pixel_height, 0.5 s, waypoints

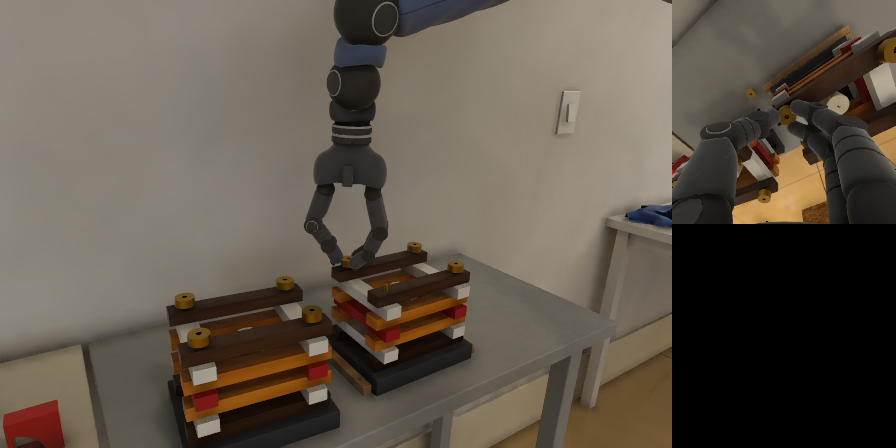R 23 279 710, -1 100 0, 99 1 -11, 11, tips 0 -16 175, 15 17 178, -15 16 177. Base. Camera 456, 1 31 95, 100 -2 0

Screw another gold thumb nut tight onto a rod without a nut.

R347252178499610500489t500527486i500477490m500480491 B500500500
